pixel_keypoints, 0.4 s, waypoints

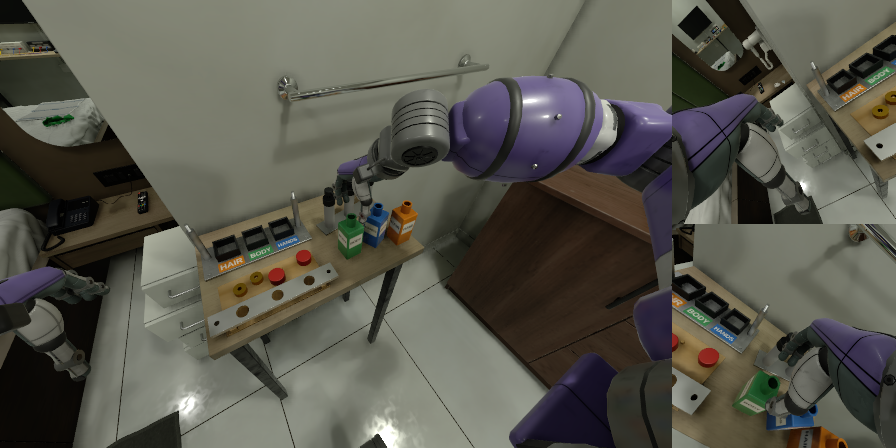R 34 -34 472, 0 71 71, -53 -60 60, 56, tips 15 11 124, 24 82 126, 6 82 125, -10 41 66. L -333 137 301, 0 71 70, 49 62 -62, 96, tips 15 12 123, 21 -106 124, 4 -106 125, -13 -107 122. Base. Head -29 45. Camera 450, 0 -71 -70

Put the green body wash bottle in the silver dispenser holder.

R516438592524521576503488577t500500500i500500500m500501500r499500500 L159578500 B500500500
